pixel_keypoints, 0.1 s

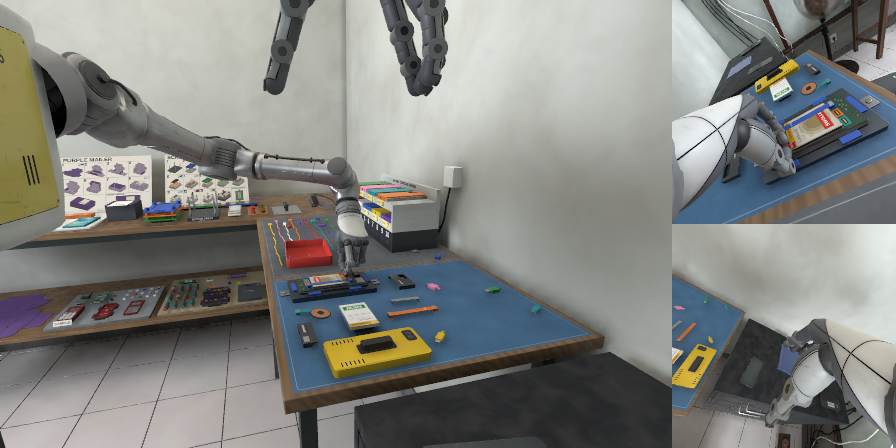R 10 -123 292, 1 97 25, 100 -2 4, 104, tips 9 -10 133, 25 112 135, 7 113 135, -11 113 131. L 24 120 859, -8 98 19, -29 -20 94, 0, tips 18 -39 122, 20 -62 125, 7 -48 69, -11 -46 61. Base. Camera 364, -2 -97 -25

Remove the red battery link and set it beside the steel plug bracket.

R509091499437283500582280499 L513498499507566499510570499t502480491i503520487m500499499r500499500 B500500500
